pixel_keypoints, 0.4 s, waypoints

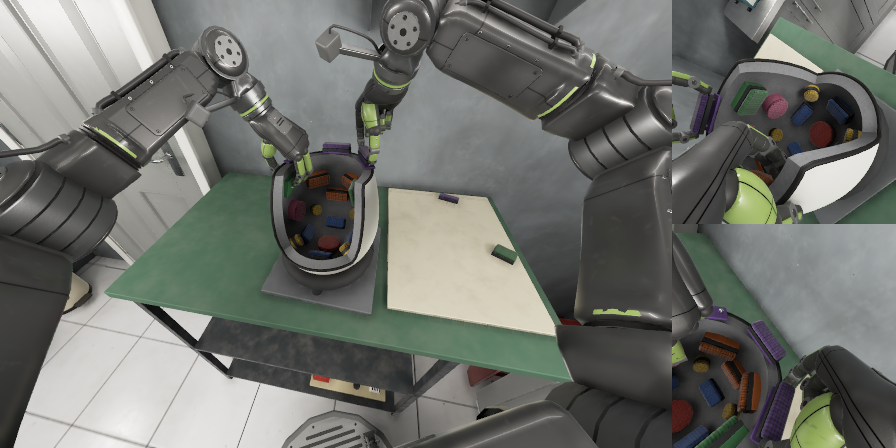R 63 -151 463, 2 80 60, -18 -58 79, 40, tips 15 10 124, 15 85 125, 6 45 63, -10 43 56, -22 42 51. L -105 -102 490, -12 53 84, -95 -32 6, 26, tips 12 -22 124, 20 -63 124, 6 -63 124, -10 -43 56, -22 -42 51. Base. Camera 501, 0 -73 -68

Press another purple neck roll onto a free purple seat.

R533297516533402526526391499t501522498i502478498m500499500r500500500l500500500 L448358502446426500459434502t503446472i500523490m499524487r500501500l501501501 B500500500
